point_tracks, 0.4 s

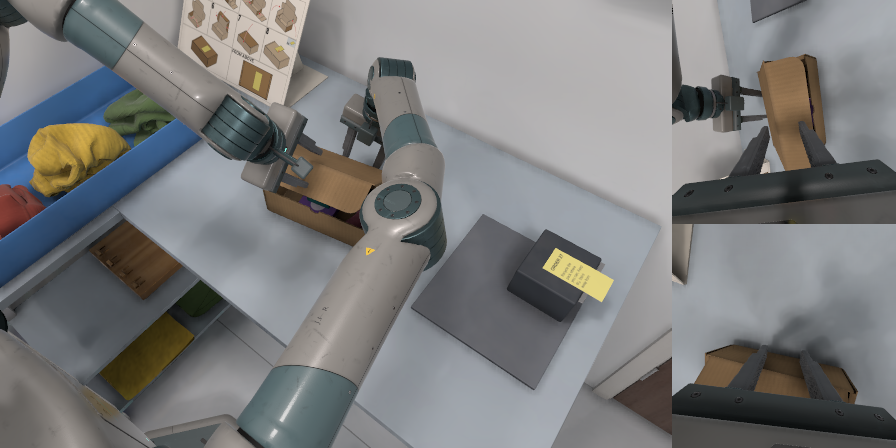R 53 -135 1064, -17 46 87, 86 51 -10, 60. L -53 -107 880, 31 8 95, -41 91 5, 54. Base. Camera 828, -3 -59 -81
0: (371.5, 128.7, 0.960)
1: (343.3, 153.8, 1.068)
2: (374.2, 171.6, 1.060)
10: (279.0, 150.4, 0.766)
11: (298.4, 183.7, 0.882)
12: (314.6, 146.7, 0.878)
base: (0.000, 0.000, 0.000)

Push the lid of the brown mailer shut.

0: (371.0, 128.9, 0.959)
1: (342.4, 154.6, 1.067)
2: (373.4, 172.3, 1.059)
10: (285.1, 159.9, 0.796)
11: (302.4, 190.6, 0.912)
12: (317.0, 154.4, 0.909)
